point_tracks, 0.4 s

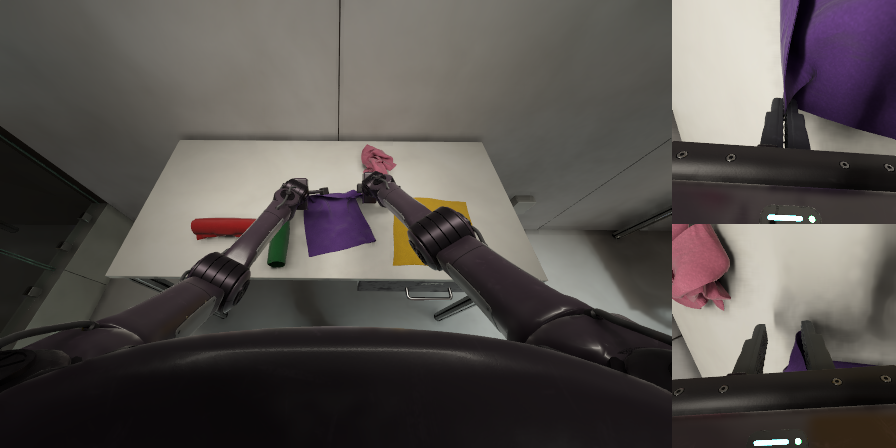R 122 -135 943, 0 -4 100, 0 100 4, 34. L -125 -112 925, 0 -6 100, 0 100 6, 2. Base. Head 0 58. Camera 1640, 0 -52 -85
0: (369.4, 186.6, 0.823)
1: (365.0, 183.2, 0.942)
2: (364.9, 196.6, 0.944)
10: (299.1, 192.9, 0.805)
11: (303.7, 197.8, 0.925)
12: (303.6, 192.3, 0.924)
base: (0.000, 0.000, 0.000)
head: (0.000, 1.013)

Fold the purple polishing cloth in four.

0: (372.7, 181.1, 0.807)
1: (367.7, 179.5, 0.927)
2: (367.7, 193.0, 0.928)
10: (299.1, 193.0, 0.804)
11: (303.7, 197.6, 0.924)
12: (303.7, 192.6, 0.923)
head: (0.000, 1.012)
